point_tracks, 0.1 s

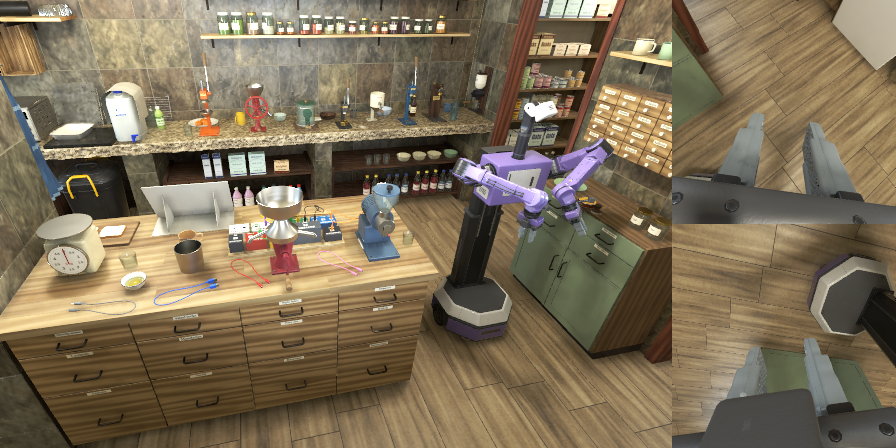R 866 59 1734, 10 80 59, -57 -44 69, 38. L 1161 33 1792, 51 85 13, -56 44 -70, 38. Base. Camera 1128, 1 -85 -53
0: (530.3, 214.5, 1.663)
1: (530.8, 238.9, 1.714)
2: (519.2, 233.1, 1.754)
10: (570.6, 208.2, 1.776)
11: (580.8, 232.8, 1.771)
12: (582.0, 227.3, 1.812)
base: (0.000, 0.000, 0.000)

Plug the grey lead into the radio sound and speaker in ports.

0: (530.2, 214.7, 1.663)
1: (530.7, 239.1, 1.714)
2: (519.1, 233.2, 1.754)
10: (570.5, 208.3, 1.775)
11: (580.7, 233.0, 1.771)
12: (582.0, 227.4, 1.811)
base: (0.054, -0.001, -0.052)
